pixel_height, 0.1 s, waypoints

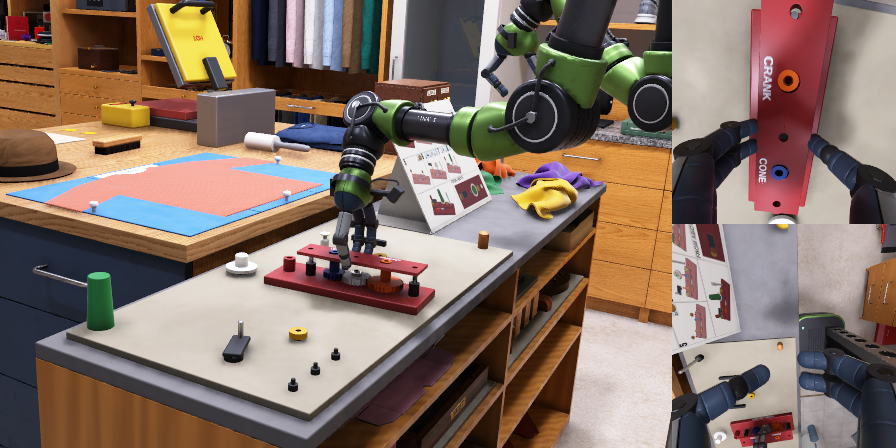R 384 156 1629, 5 100 -3, 88 -6 -47, 25, tips 0 -22 129, 12 21 131, -12 21 131. L 49 400 1248, 5 100 2, -42 4 -91, 48, tips 0 32 145, 12 -33 147, -12 -33 146. Base. Camera 480, 1 27 96, 100 -5 0

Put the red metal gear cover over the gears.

R513096324500500500499t500500500i500500500m500499500 L353257075499500501486t500480494i500518496m500518496 B500500500
